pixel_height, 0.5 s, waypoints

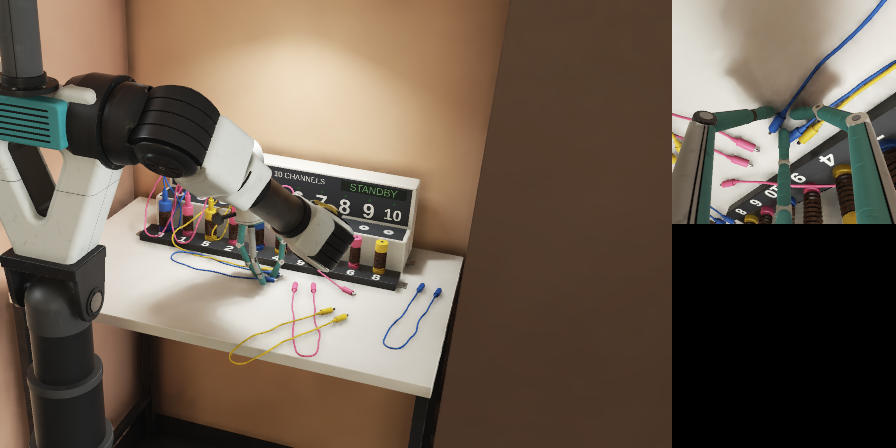R -103 853 1492, 20 98 -4, 9 2 100, 24, tips 0 -20 199, 13 8 196, -17 10 199. Base. Camera 864, 3 43 90, 100 -8 0

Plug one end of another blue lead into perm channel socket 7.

R264281000500501500490t500505500i498499503m508495501 B500499500
